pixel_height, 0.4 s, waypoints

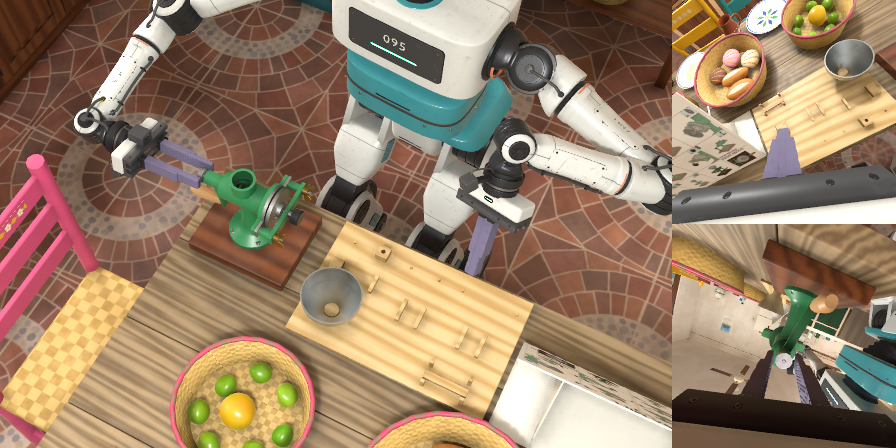R -276 1500 956, 89 0 -45, 44 23 87, 38. L 238 1462 731, -19 87 -46, -68 22 70, 0. Base. Camera 1664, -1 87 49, 100 1 0

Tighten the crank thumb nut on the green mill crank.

R200173164415500543462 L473266202500500500501
